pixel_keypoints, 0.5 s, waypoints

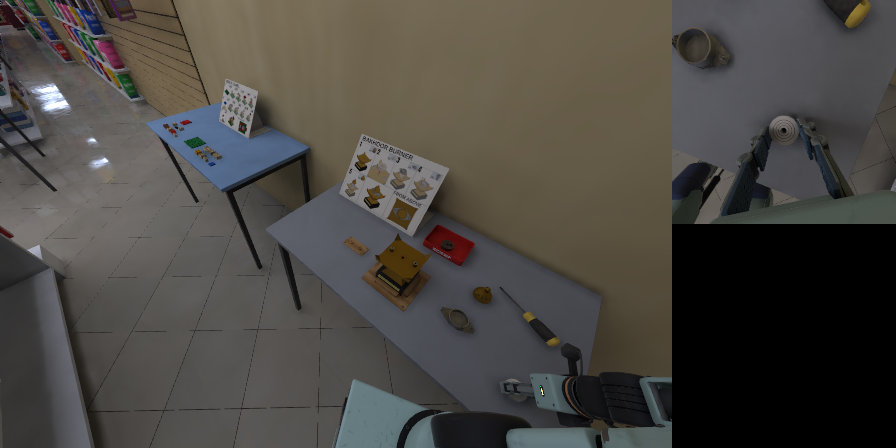R 462 418 592, 3 53 85, 99 11 -10, 46. Base. Camera 750, 0 -70 -72

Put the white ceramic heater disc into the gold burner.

R738696355679699378707704383
